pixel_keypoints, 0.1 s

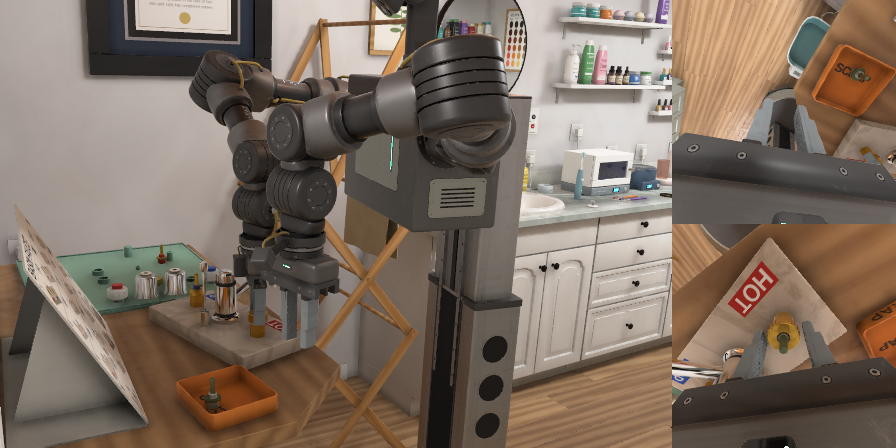R -148 168 1258, -4 97 24, 24 24 -94, 45. L -53 157 951, -3 97 24, -71 -19 68, 28. Base. Camera 550, 3 -97 -24

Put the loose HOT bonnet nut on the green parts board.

R422540501421621503421642498 L464543500451655500473671500 B500500500
